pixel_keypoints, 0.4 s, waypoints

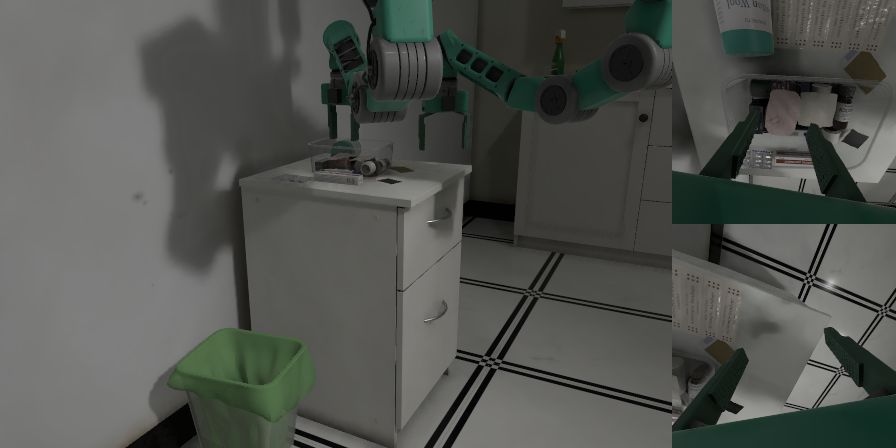R 286 -211 1520, 2 96 29, 100 -4 6, 104. L 21 -225 1496, 3 96 29, 77 17 -62, 61. Base. Camera 962, -2 -96 -29

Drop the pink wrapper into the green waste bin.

L506329510519399510495395509
